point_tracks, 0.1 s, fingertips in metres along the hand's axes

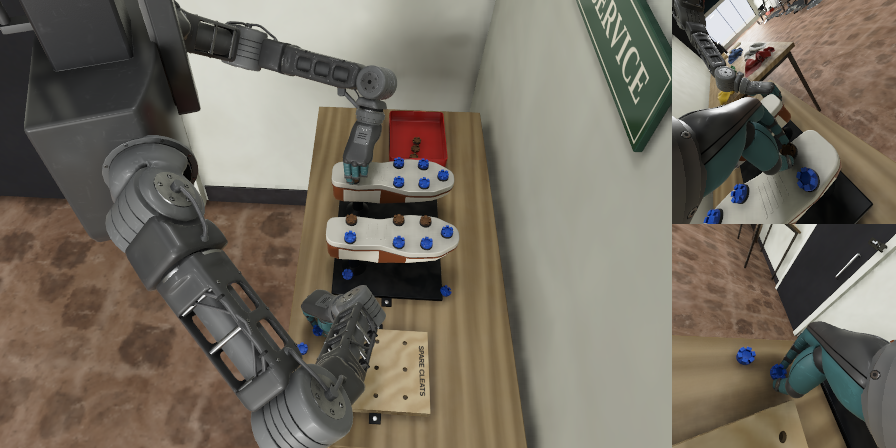R -37 230 1206, 2 59 80, -73 -54 41, 8, tips 15 29 124, 15 62 125, 6 44 66, -10 41 58. L 43 -115 1283, 1 61 79, 32 -75 58, 9, tips 12 -29 124, 17 -63 125, 7 -44 66, -10 -42 57. Base. Camera 1107, -1 -62 -79
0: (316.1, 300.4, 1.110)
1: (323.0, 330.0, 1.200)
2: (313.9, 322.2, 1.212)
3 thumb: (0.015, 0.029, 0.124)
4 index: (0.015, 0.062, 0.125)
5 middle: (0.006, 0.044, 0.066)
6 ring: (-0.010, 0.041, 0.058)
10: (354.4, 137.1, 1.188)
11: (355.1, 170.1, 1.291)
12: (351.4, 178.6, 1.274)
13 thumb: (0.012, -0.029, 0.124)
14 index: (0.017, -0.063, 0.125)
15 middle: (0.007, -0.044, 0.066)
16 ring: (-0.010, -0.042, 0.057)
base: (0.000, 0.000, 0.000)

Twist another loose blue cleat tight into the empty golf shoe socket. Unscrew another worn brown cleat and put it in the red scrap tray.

0: (316.4, 300.4, 1.108)
1: (322.0, 328.9, 1.201)
2: (315.5, 323.4, 1.209)
3 thumb: (0.017, 0.048, 0.118)
4 index: (0.018, 0.043, 0.118)
5 middle: (0.006, 0.044, 0.064)
6 ring: (-0.010, 0.042, 0.057)
10: (355.0, 137.1, 1.188)
11: (353.9, 171.3, 1.289)
12: (353.4, 177.5, 1.276)
13 thumb: (0.018, -0.048, 0.118)
14 index: (0.018, -0.045, 0.119)
15 middle: (0.007, -0.044, 0.063)
